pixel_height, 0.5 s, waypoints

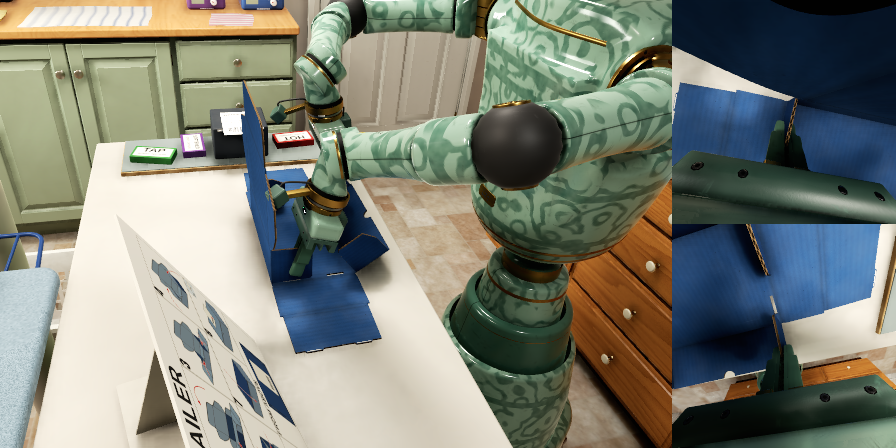R 20 529 943, 14 99 5, -26 -1 97, 3. L -33 573 701, -30 95 -9, -27 0 96, 2. Base. Camera 606, 3 57 82, 100 -6 0

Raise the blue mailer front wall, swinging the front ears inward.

R305181059500502495501 L296267027501501497498 B500500500
